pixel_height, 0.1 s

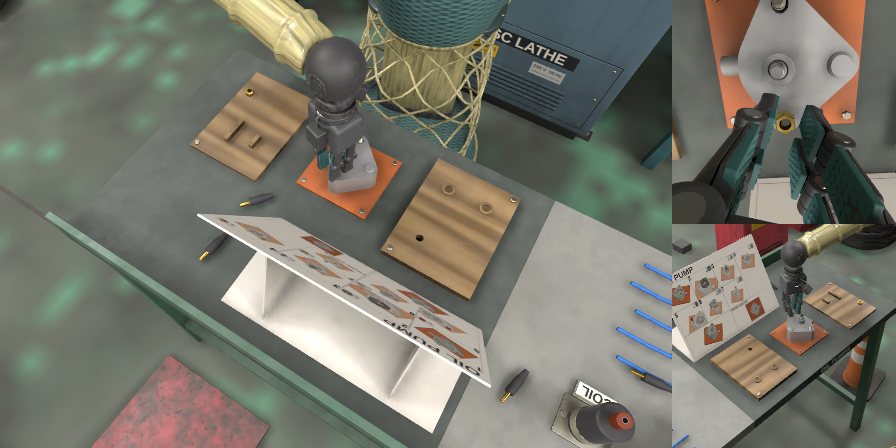R -1 727 492, -1 100 0, 62 1 -78, 21. Camera 824, 0 89 45, 100 0 0

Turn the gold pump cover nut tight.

R334161097500447500500
